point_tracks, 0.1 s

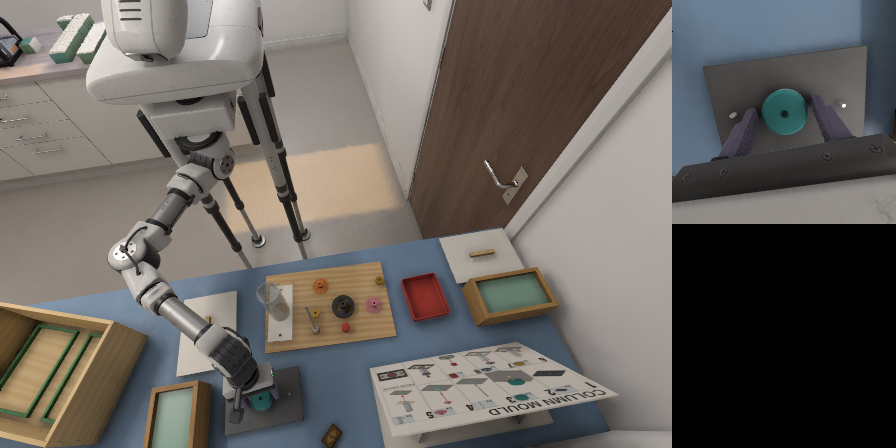R -192 447 790, 13 76 64, -96 26 -11, 66. Base. Camera 932, -5 -55 -83
0: (245.4, 376.5, 0.713)
1: (276.5, 391.9, 0.794)
2: (243.6, 402.4, 0.785)
base: (0.000, 0.000, 0.000)

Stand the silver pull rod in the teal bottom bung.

0: (244.5, 376.1, 0.707)
1: (275.9, 391.6, 0.788)
2: (242.8, 402.2, 0.779)
